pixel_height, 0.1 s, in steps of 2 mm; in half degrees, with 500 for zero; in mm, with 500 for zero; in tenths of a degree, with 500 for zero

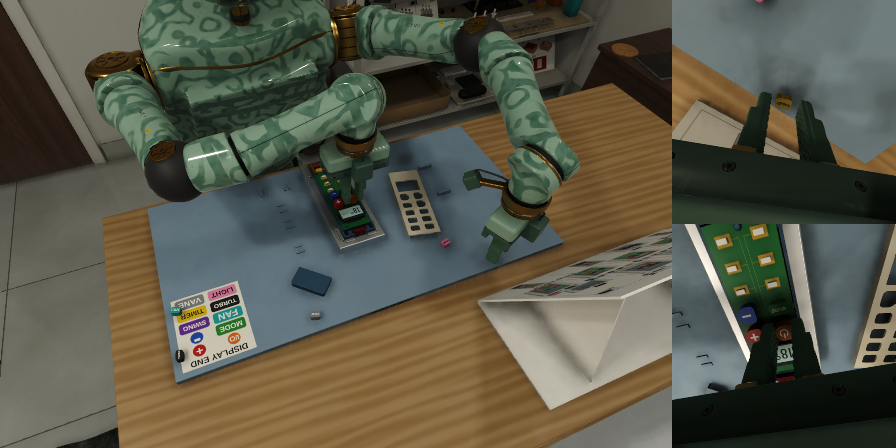R 34 602 557, 0 100 0, 93 0 37, 15. L 291 628 449, 0 100 0, 71 0 70, 26. Base. Camera 1468, 0 78 63, 100 0 0

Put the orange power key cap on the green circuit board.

R351195432500500500494 L496252416500500500500 B500500500
